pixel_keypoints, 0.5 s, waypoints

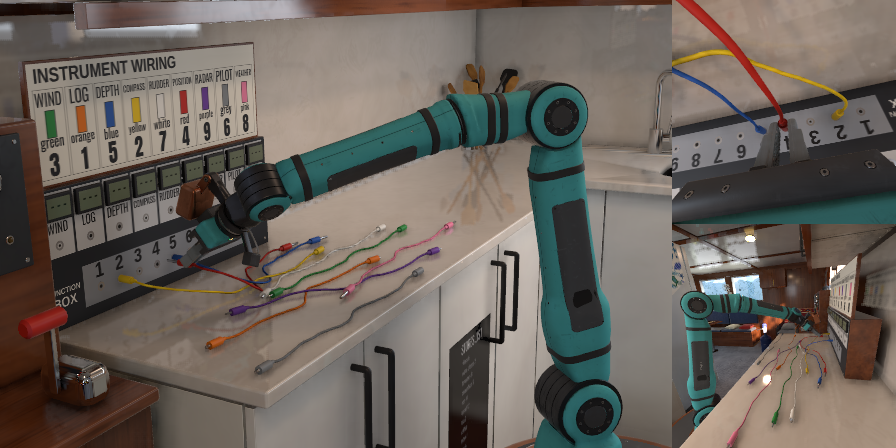R -275 66 1630, -65 54 53, -49 23 -84, 13. Camera 541, -2 -97 -25

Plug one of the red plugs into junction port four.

R382506509349554507343558513
